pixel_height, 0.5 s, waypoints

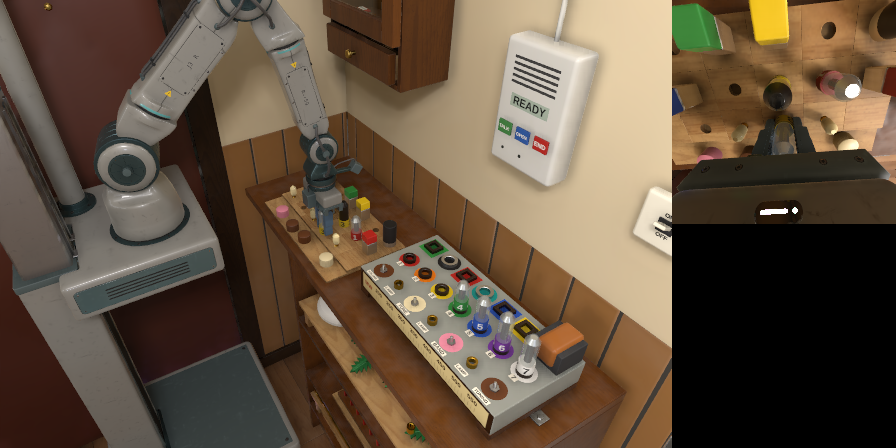R -62 751 970, 0 100 0, 48 0 -88, 25. Base. Camera 776, -3 61 79, 100 5 0

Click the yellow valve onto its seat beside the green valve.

R337215083500500500475 B500500500
